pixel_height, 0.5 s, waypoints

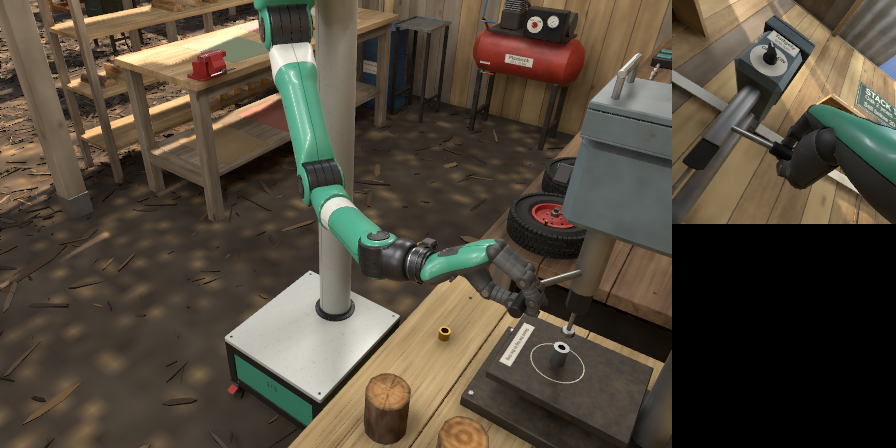R 305 561 612, 73 42 -54, 34 -91 -25, 0, tips 22 49 151, 30 69 154, 5 64 154. Camera 885, 0 56 83, 100 0 0

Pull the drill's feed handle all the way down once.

R533283361500500500500t500499499i500501500m500501500
